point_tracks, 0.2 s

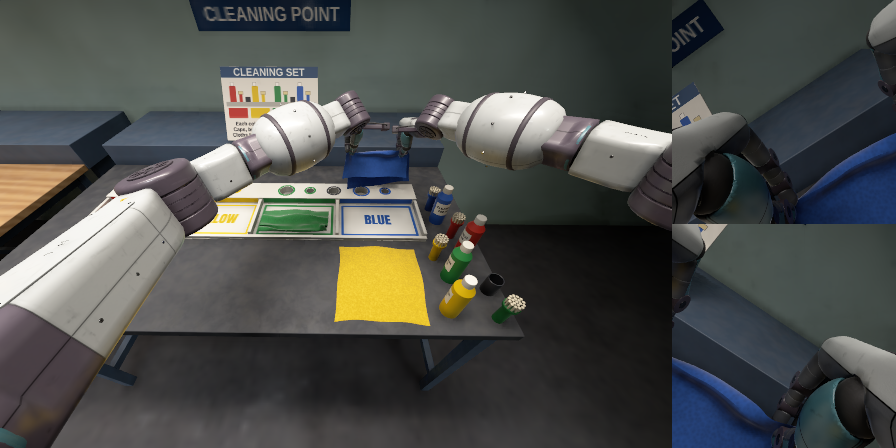R 238 -262 868, 0 50 87, 1 -87 50, 0, tips 22 52 151, 29 72 155, 6 69 154. L 57 -266 862, 0 51 86, 0 86 -51, 0, tips 22 -55 151, 30 -67 154, 6 -67 154. Base. Head 0 46. Camera 634, 0 -70 -72
0: (410.0, 121.8, 0.764)
1: (401.3, 152.5, 0.863)
2: (400.6, 148.6, 0.873)
3: (0.022, 0.052, 0.151)
4: (0.029, 0.072, 0.155)
5: (0.006, 0.069, 0.154)
10: (353.0, 119.5, 0.758)
11: (351.0, 150.9, 0.857)
12: (350.8, 147.0, 0.867)
13: (0.022, -0.055, 0.151)
14: (0.030, -0.067, 0.154)
15: (0.006, -0.067, 0.154)
base: (0.000, 0.000, 0.000)
head: (-0.001, 0.799)

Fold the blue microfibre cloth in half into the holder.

0: (408.7, 120.6, 0.784)
1: (400.2, 150.2, 0.884)
2: (399.6, 146.3, 0.894)
3: (0.024, 0.066, 0.146)
4: (0.029, 0.058, 0.149)
5: (0.006, 0.064, 0.151)
10: (353.5, 118.7, 0.779)
11: (351.4, 148.9, 0.879)
12: (351.2, 145.0, 0.888)
13: (0.024, -0.069, 0.146)
14: (0.029, -0.056, 0.149)
15: (0.006, -0.062, 0.151)
head: (0.001, 0.799)
